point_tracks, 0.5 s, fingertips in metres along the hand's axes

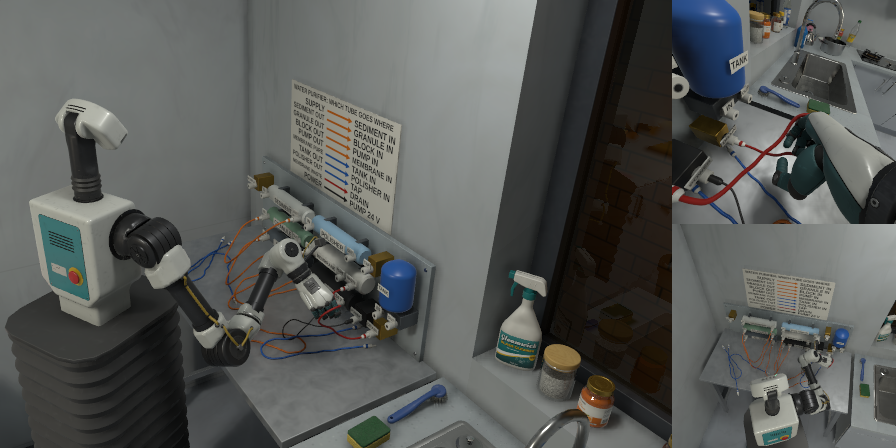R -13 257 1734, 30 73 61, 55 39 -74, 7, tips 17 31 106, 18 63 108, 6 43 74, -10 41 66, -21 40 59. Base. Camera 1970, 5 -90 -44
0: (317.3, 284.5, 1.661)
1: (328.0, 310.1, 1.744)
2: (333.2, 314.8, 1.724)
3 thumb: (0.017, 0.031, 0.106)
4 index: (0.018, 0.063, 0.108)
5 middle: (0.006, 0.043, 0.074)
6 ring: (-0.010, 0.041, 0.066)
7 little: (-0.021, 0.040, 0.059)
base: (0.000, 0.000, 0.000)

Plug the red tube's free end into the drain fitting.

0: (306.2, 274.7, 1.686)
1: (316.9, 300.8, 1.768)
2: (323.5, 304.0, 1.750)
4 index: (0.017, 0.063, 0.108)
5 middle: (0.007, 0.043, 0.074)
